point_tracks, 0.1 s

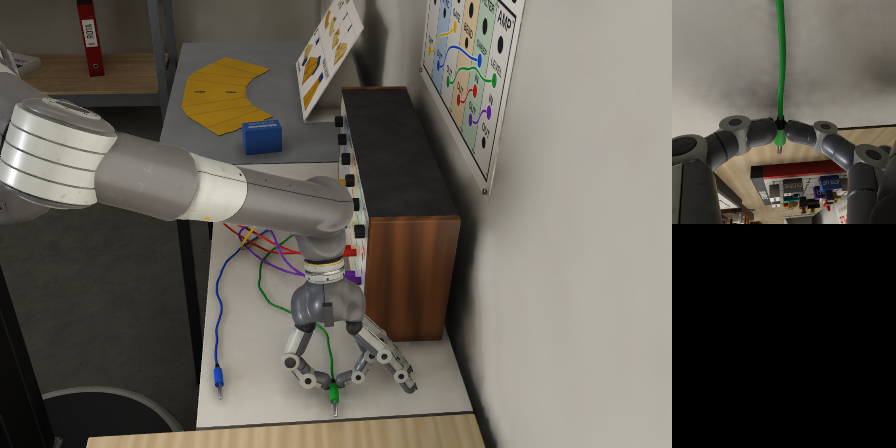R 0 250 1067, 9 97 22, 100 -9 0, 6, tips 0 -19 158, 30 113 166, 0 11 161, -30 111 167. Camera 835, 3 -82 -57
0: (327.7, 310.8, 1.041)
1: (326.5, 384.3, 1.067)
2: (343.0, 382.7, 1.067)
3: (0.000, -0.019, 0.158)
4: (0.030, 0.113, 0.166)
5: (0.000, 0.011, 0.161)
6: (-0.030, 0.111, 0.167)

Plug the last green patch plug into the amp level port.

0: (315.2, 292.1, 1.023)
1: (316.8, 367.0, 1.050)
2: (329.8, 365.3, 1.051)
3: (0.000, -0.011, 0.154)
4: (0.030, 0.109, 0.169)
5: (0.000, -0.003, 0.153)
6: (-0.030, 0.108, 0.169)
